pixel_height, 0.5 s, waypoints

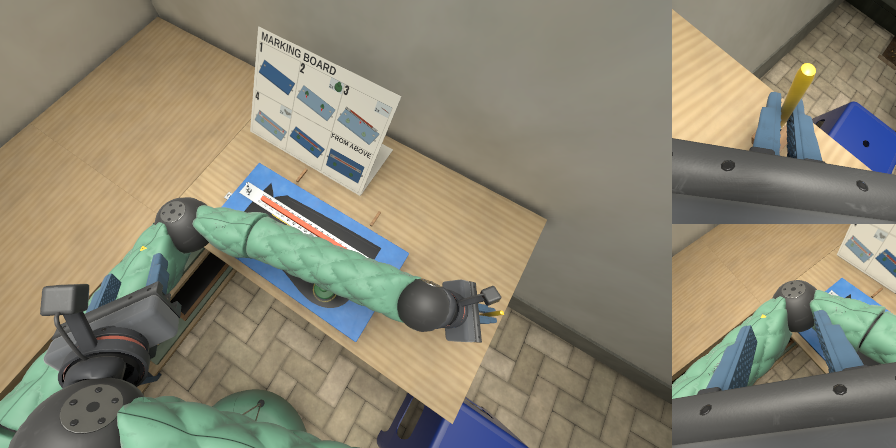R -277 400 78, -35 57 74, 90 -1 43, 55. L 303 672 42, 80 60 -5, -6 0 -100, 8. Camera 820, -2 94 35, 100 2 0

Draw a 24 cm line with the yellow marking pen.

R135273421 L489317138500501500492
